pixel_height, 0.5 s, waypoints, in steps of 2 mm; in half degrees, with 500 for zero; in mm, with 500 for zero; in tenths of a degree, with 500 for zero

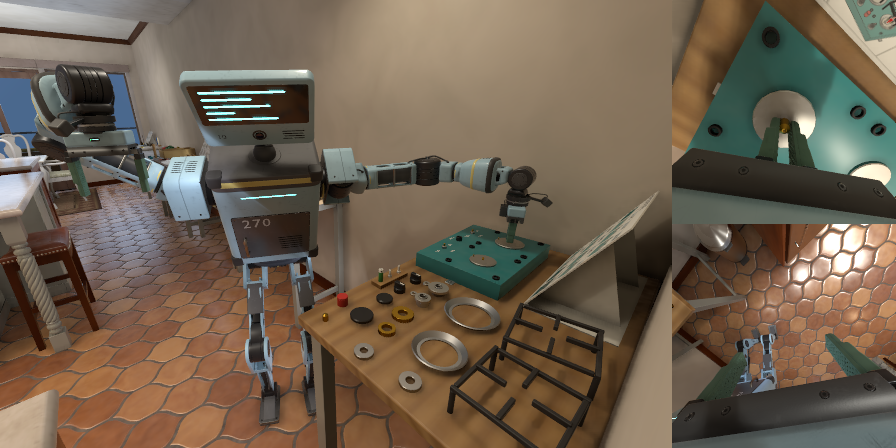R -493 147 649, 0 100 0, -98 0 -21, 110. L 586 420 943, -1 100 0, -45 0 -89, 14. Base. Camera 1343, -1 35 94, 100 2 0

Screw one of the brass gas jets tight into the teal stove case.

R114187598 L509237462500502500513 B500500500
